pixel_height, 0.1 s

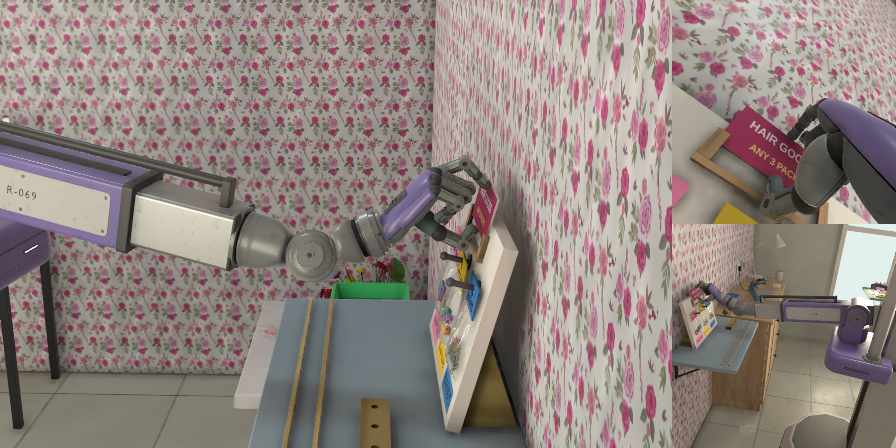R 192 313 1123, 97 24 -1, 24 -97 0, 25, tips 16 16 108, 16 80 108, 7 32 70, -8 28 64, -17 31 56. Base. Camera 552, 0 28 96, 100 0 0

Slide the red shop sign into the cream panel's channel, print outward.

R483209237500500500485t500504499i501494498m500500500r500500499l501500500 B500500500
